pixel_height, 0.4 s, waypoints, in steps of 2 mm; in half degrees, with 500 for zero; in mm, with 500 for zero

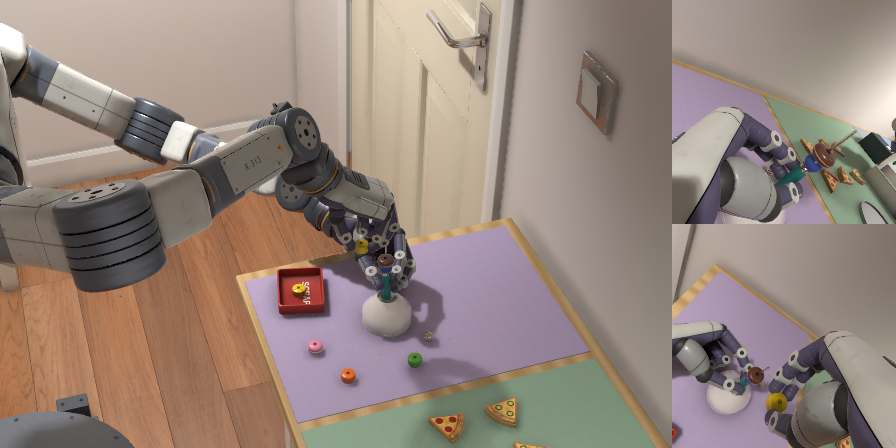R 26 993 1171, 0 100 0, 97 0 23, 14, tips 15 32 124, 23 60 126, 6 61 126, -10 43 56, -22 42 51. L 65 1097 1204, 10 21 -97, -99 1 -10, 6, tips 16 -35 125, 24 -55 126, 7 -57 125, -10 -43 56, -22 -42 51. Camera 1973, -1 63 77, 100 1 0

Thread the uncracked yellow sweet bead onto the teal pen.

R383225493501459500487t501512497i499496499m500494497r500500500l501499501 L386280438500500500494t504481493i497512495m500507497r500500500l500500500
